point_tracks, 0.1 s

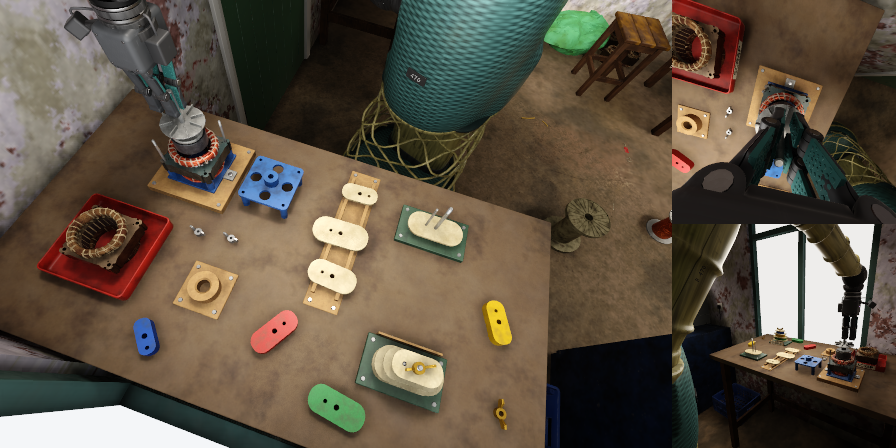R -291 -211 568, -9 44 89, 30 -84 45, 9. Camera 642, 9 -44 -89
0: (133.0, 32.8, 0.461)
1: (160.1, 105.4, 0.562)
2: (169.3, 93.8, 0.575)

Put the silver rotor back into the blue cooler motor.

0: (138.8, 44.0, 0.477)
1: (165.8, 110.9, 0.580)
2: (171.8, 103.1, 0.589)
